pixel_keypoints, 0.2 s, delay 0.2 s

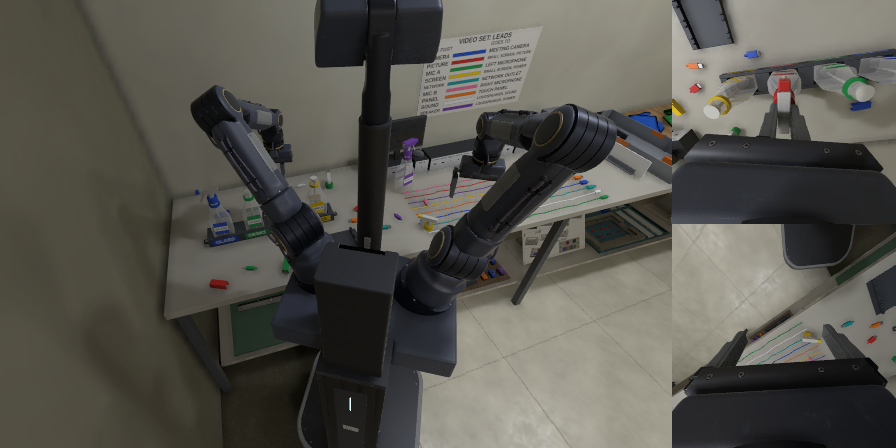R 405 -84 1019, 3 73 69, -97 -14 20, 110. L -204 -172 1257, 4 73 69, -100 7 -2, 17. Base. Camera 970, -3 -73 -69

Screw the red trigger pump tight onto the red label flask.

R646405500 L438385500441427506445431494 B500500500
